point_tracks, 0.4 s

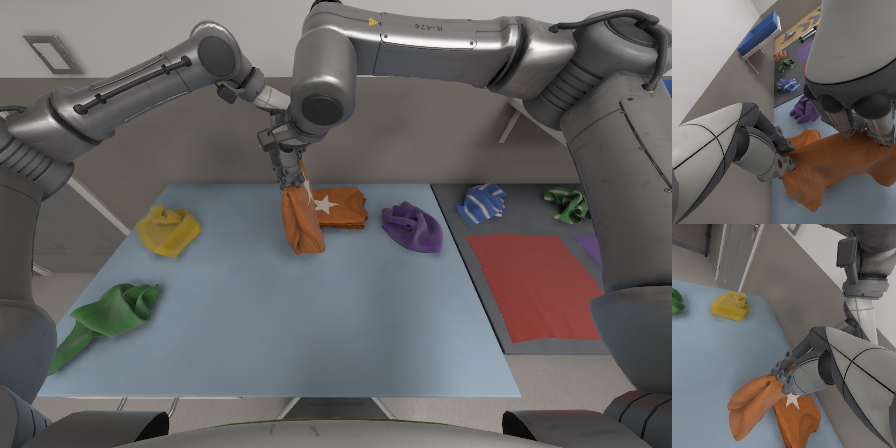R -96 -85 469, 0 66 75, -64 -57 51, 0, tips 20 58 130, 29 60 137, 5 42 129, -11 50 131. L -100 -178 553, 0 67 75, -96 21 -18, 2, tips 17 -39 135, 26 -56 136, 9 -57 138, -11 -52 131. Base. Head 0 48. Camera 1341, 0 -66 -75
0: (278.4, 126.0, 0.380)
1: (292.0, 185.0, 0.464)
2: (286.8, 180.4, 0.474)
3: (0.020, 0.058, 0.130)
4: (0.029, 0.060, 0.137)
5: (0.005, 0.042, 0.129)
6: (-0.011, 0.050, 0.131)
10: (286.5, 98.1, 0.463)
11: (290.1, 151.4, 0.551)
12: (298.8, 150.1, 0.555)
13: (0.017, -0.039, 0.135)
14: (0.026, -0.056, 0.136)
15: (0.009, -0.057, 0.138)
16: (-0.011, -0.052, 0.131)
base: (0.000, 0.000, 0.000)
head: (-0.002, 0.837)

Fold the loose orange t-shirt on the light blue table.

0: (274.7, 126.3, 0.376)
1: (289.4, 185.5, 0.461)
2: (284.3, 180.9, 0.471)
3: (0.023, 0.084, 0.113)
4: (0.018, 0.030, 0.123)
6: (-0.011, 0.051, 0.132)
10: (283.5, 97.8, 0.460)
11: (288.1, 151.4, 0.547)
12: (296.4, 150.1, 0.551)
13: (0.022, -0.082, 0.112)
14: (0.018, -0.029, 0.122)
15: (0.005, -0.039, 0.128)
base: (0.001, -0.002, -0.001)
head: (-0.001, 0.837)
